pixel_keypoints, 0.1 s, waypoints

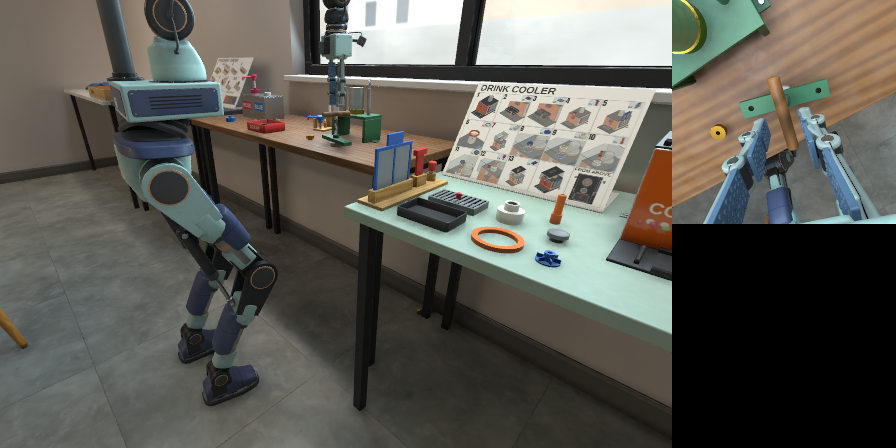R 1 -405 1115, 0 90 43, 47 38 -80, 36. Base. Camera 1036, 0 -91 -42

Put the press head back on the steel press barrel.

R499251500496311496503313503
